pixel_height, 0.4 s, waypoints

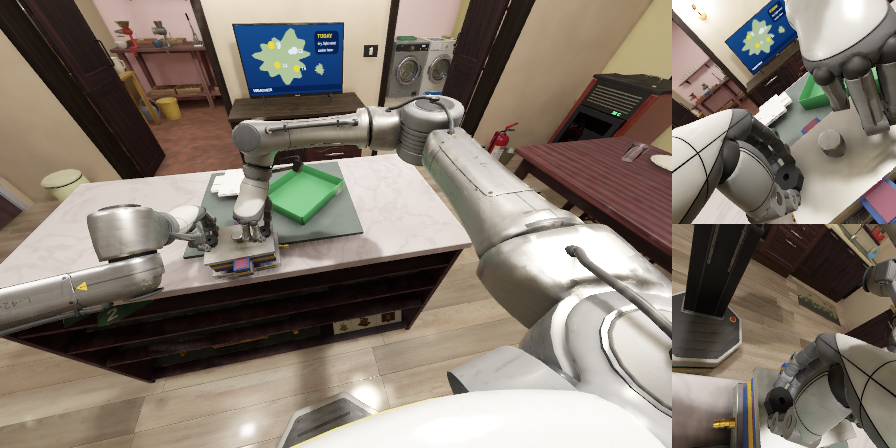R -193 445 405, -5 99 15, -32 13 -94, 25, tips 15 30 134, 25 72 135, 6 70 134, -12 46 60. L -325 445 371, -3 99 15, 12 15 -98, 25, tips 15 -29 134, 26 -71 135, 6 -70 134, -11 -47 60. Base. Head -19 46. Camera 570, 0 72 69, 100 0 0

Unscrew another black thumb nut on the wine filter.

R263230125502442489485t501528490i499486495m500490496r500500500 L209239125503440491485t502469489i497517494m500514494r500501500 B500500500 E500500
